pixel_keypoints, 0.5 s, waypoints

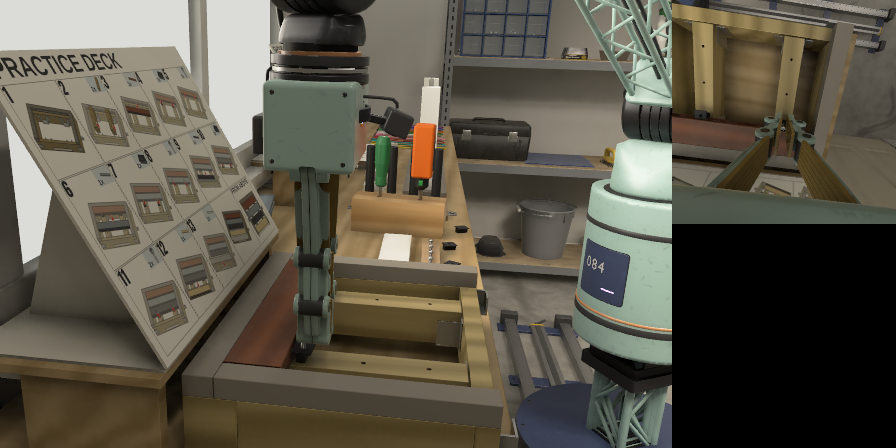R -21 96 656, -3 96 28, -15 28 -95, 8. Base. Camera 388, 3 -96 -28

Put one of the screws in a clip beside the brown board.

R477473504477635498473647509 B500500500
